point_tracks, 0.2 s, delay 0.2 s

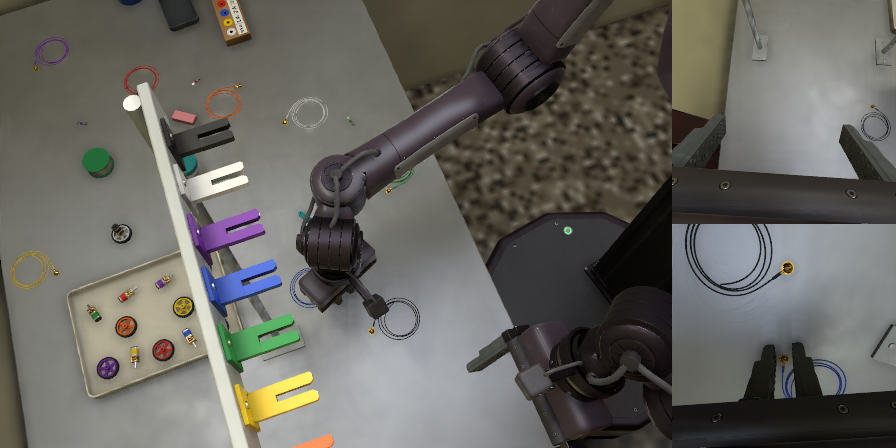R 9 106 1053, 7 39 92, -72 66 -23, 15. L 184 212 751, -43 55 71, -30 -83 46, 110. Camera 1020, -7 -39 -92
0: (335.9, 265.0, 0.943)
1: (349.0, 283.0, 1.057)
2: (332.8, 298.3, 1.049)
10: (573.7, 371.2, 0.665)
11: (476.6, 359.5, 0.781)
12: (524.8, 472.3, 0.721)

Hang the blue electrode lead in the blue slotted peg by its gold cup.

0: (335.9, 265.6, 0.946)
1: (348.0, 284.6, 1.059)
2: (334.1, 297.6, 1.053)
10: (573.2, 371.1, 0.665)
11: (476.2, 359.5, 0.781)
12: (524.4, 472.3, 0.721)
